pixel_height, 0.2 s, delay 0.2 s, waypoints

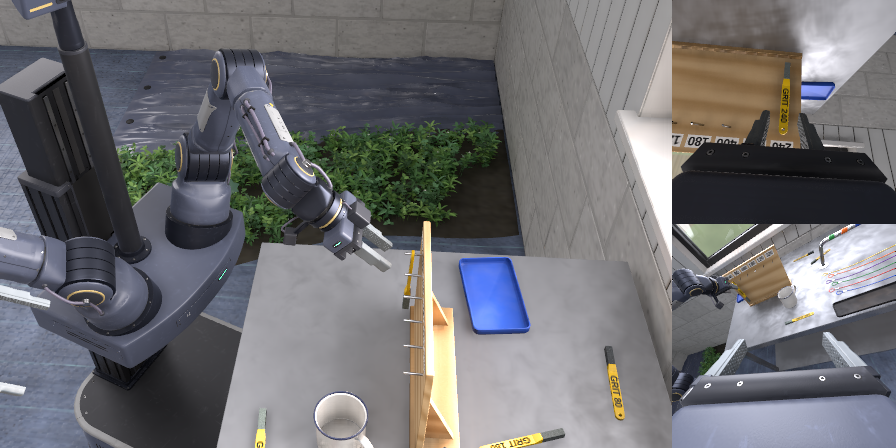R -424 776 583, 85 52 10, -10 35 -93, 110. L 78 892 866, 72 70 -6, 9 0 100, 40. Base. Camera 1081, 0 69 73, 100 1 0

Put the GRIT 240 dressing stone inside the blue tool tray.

R026344305500500500500 L393261168498499501500 B500501500
